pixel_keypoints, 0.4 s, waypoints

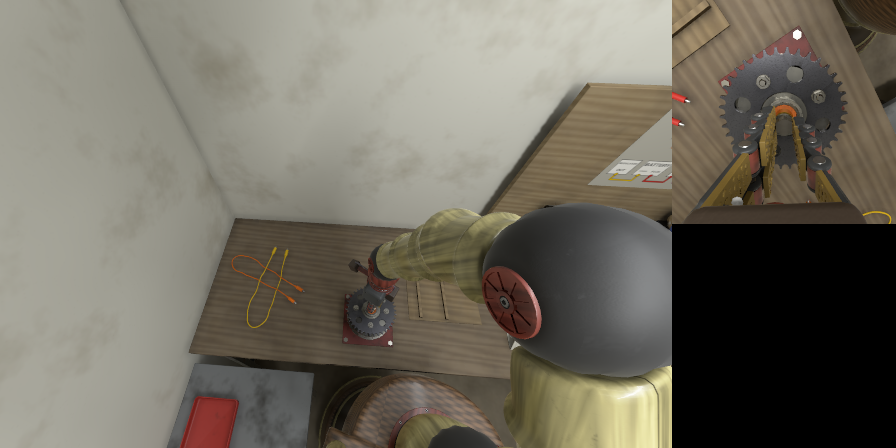R 112 243 820, -1 58 82, -56 67 -48, 16. Base. Camera 975, 0 -57 -82

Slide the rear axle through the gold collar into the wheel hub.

R541598504538615499534623509 B501501500
